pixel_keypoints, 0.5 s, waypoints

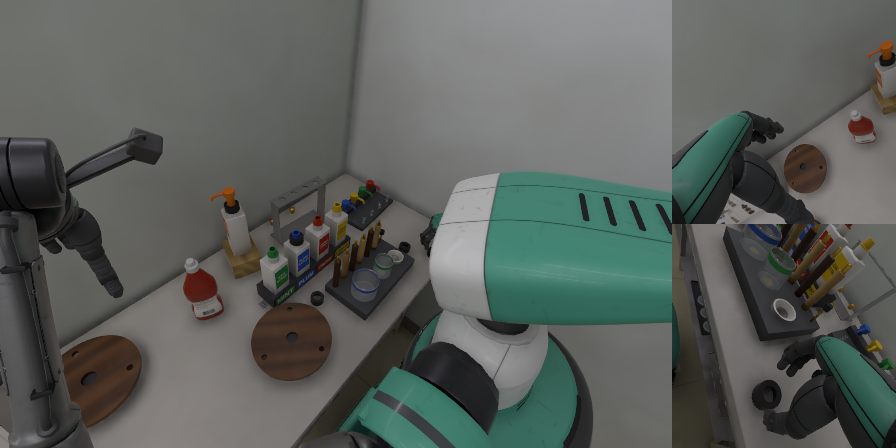R 339 71 1046, -7 72 69, -100 -2 -8, 52, tips 15 13 124, 24 80 125, 6 80 126, -10 40 66, -21 39 59. L -309 47 397, -6 72 69, 74 50 -45, 96, tips 15 12 123, 21 -106 124, 4 -106 125, -13 -107 122, -28 -104 102. Base. Camera 800, 7 -72 -69

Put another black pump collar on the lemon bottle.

R606503525607540523584539523t500500500i500500500r500500500l500500500 L203441500 B500500500
